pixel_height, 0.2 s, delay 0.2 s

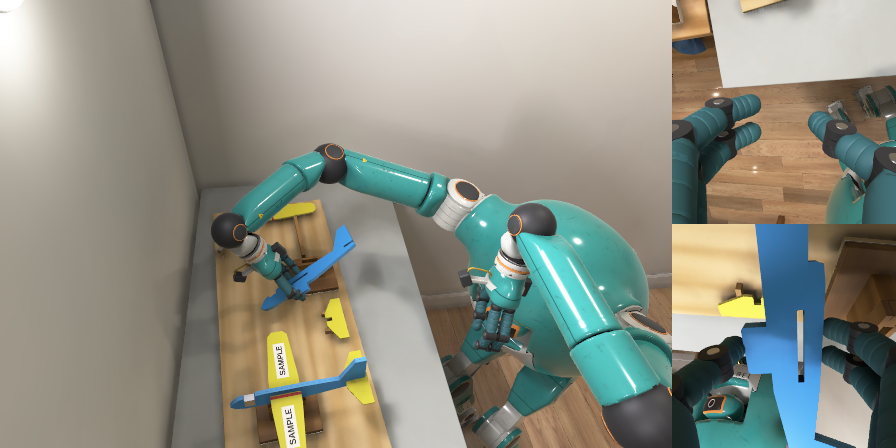R -86 886 717, 51 85 12, -31 6 95, 54, tips 0 -37 145, 12 35 147, -12 35 147. L 270 765 506, -19 96 -22, 3 23 97, 34, tips 0 27 145, 12 -25 146, -12 -25 146. Base. Camera 1022, 0 70 72, 100 -1 0

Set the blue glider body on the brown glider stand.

R308282150517555488485t500502500i500498500m500498500 L459302269479549510501t500500500i500500500m500500500 B500500500
